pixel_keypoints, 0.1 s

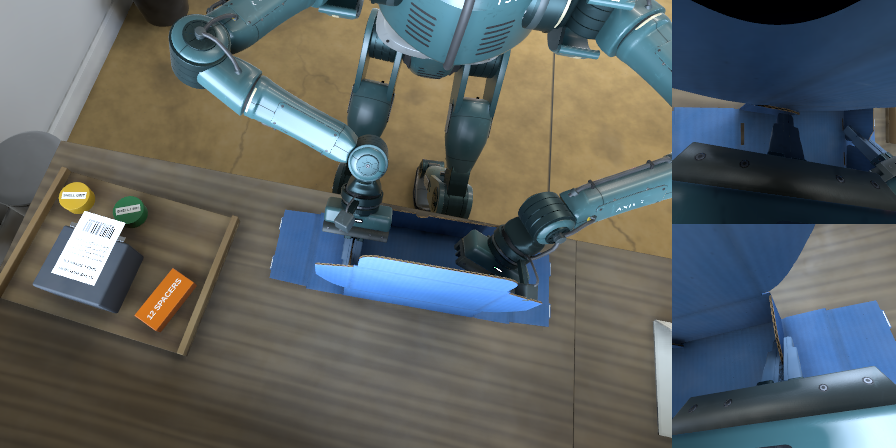R 24 75 835, -14 86 49, -98 -18 4, 2. L 199 122 796, -52 63 58, -84 -49 -23, 0. Base. Camera 828, 2 -36 -93

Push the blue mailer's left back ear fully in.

R522475515516563512507561512 L664547498609605496618613496 B500500500
